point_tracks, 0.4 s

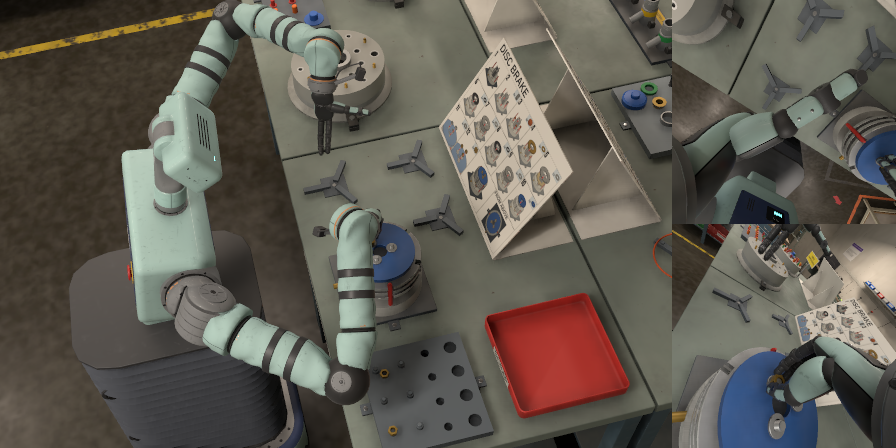R 71 32 1854, 7 59 81, 39 -76 52, 13, tips 14 27 104, 18 51 105, 4 53 105. L -19 -177 1915, 3 98 -21, 12 -21 -97, 71, tips 101 -4 42, 19 -89 104, 4 -85 108. Base. Camera 2545, -7 -59 -80
0: (366.3, 203.9, 1.757)
1: (365.7, 244.0, 1.846)
2: (371.4, 232.2, 1.863)
3: (0.014, 0.027, 0.104)
4: (0.018, 0.051, 0.105)
5: (0.004, 0.053, 0.105)
10: (324.8, 90.3, 1.939)
11: (328.7, 135.7, 1.870)
12: (324.1, 148.2, 1.959)
13: (0.101, -0.004, 0.042)
14: (0.019, -0.089, 0.104)
15: (0.004, -0.085, 0.108)
base: (0.000, 0.000, 0.000)

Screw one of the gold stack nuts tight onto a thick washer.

0: (366.4, 204.7, 1.757)
1: (372.3, 247.4, 1.840)
2: (365.5, 231.3, 1.867)
3: (0.013, 0.021, 0.104)
4: (0.018, 0.059, 0.105)
5: (0.004, 0.058, 0.105)
10: (325.1, 90.5, 1.939)
11: (329.0, 136.0, 1.870)
12: (324.3, 148.4, 1.959)
14: (0.019, -0.090, 0.104)
15: (0.004, -0.086, 0.107)
